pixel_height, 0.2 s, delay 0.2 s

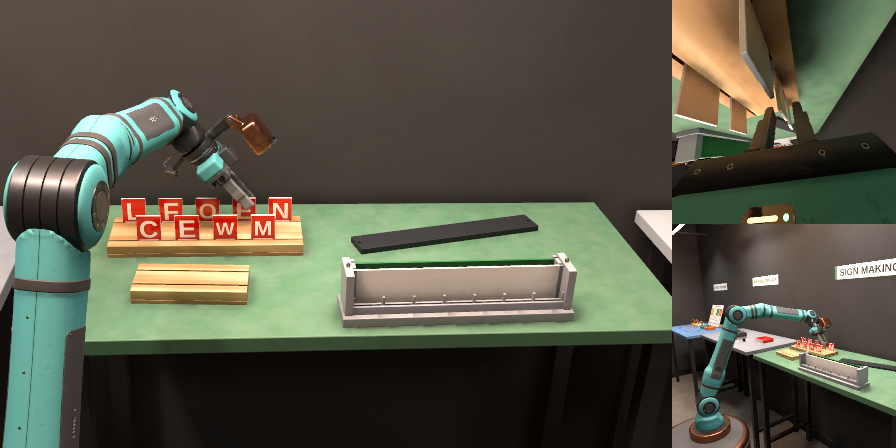R -152 754 1680, 64 76 5, -8 0 100, 24. Base. Camera 826, 1 43 90, 100 -3 0

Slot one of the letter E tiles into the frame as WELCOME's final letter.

R246200070500500500476 B500500500
